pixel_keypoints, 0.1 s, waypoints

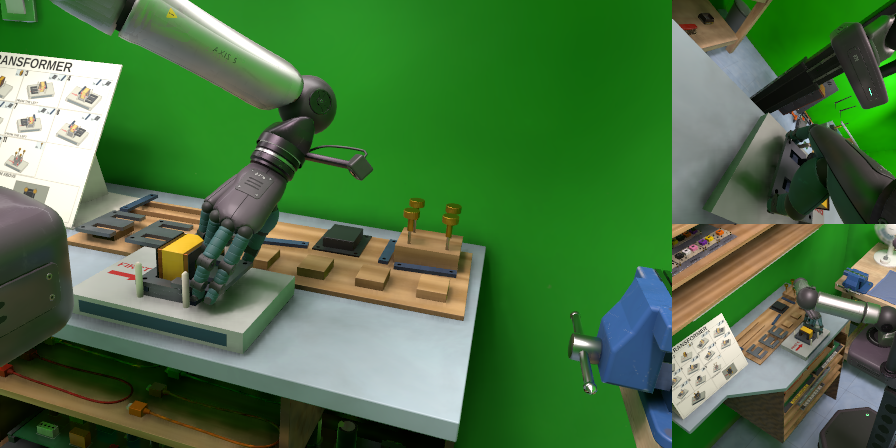R -129 62 697, -32 85 41, -35 30 -89, 92, tips 10 4 124, 22 112 122, 4 110 125, -10 40 66, -21 39 59. Base. Camera 361, 6 -94 -34

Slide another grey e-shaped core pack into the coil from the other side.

R420447501414550493374593511t499516498i501494503m500481502r500500500l500500500 B499499500
